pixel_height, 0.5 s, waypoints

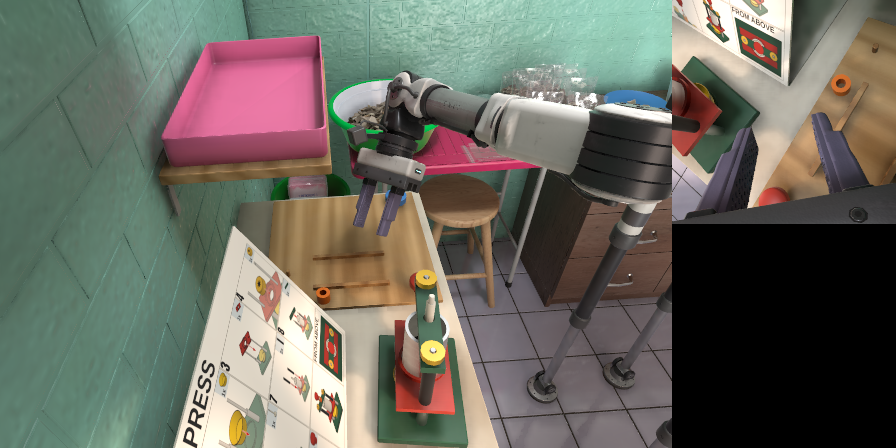R 36 503 576, -33 78 -54, -72 16 68, 42. Base. Camera 678, -3 65 76, 100 5 0

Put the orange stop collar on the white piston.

R325269063490450527500 B500500500
